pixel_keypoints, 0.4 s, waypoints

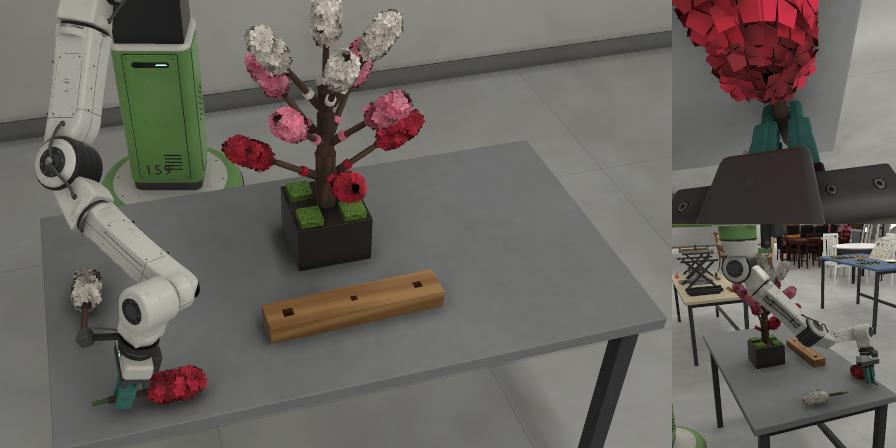R -380 310 1630, -31 79 53, 30 61 -73, 13. Base. Camera 2005, 1 -77 -63

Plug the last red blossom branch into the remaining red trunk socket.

R300679496286744495288760497
